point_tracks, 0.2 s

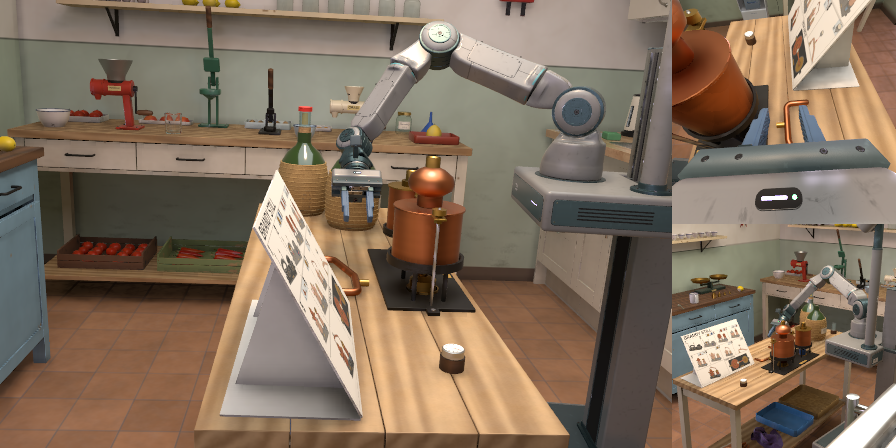R 48 -19 1381, 2 76 -65, -100 -3 -6, 40. Base. Camera 1231, 5 -97 -25
0: (355.0, 174.9, 1.459)
1: (371.0, 214.7, 1.383)
2: (343.4, 213.8, 1.379)
base: (0.000, 0.000, 0.000)

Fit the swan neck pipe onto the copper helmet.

0: (353.5, 200.8, 1.474)
1: (368.9, 241.7, 1.399)
2: (341.6, 240.8, 1.395)
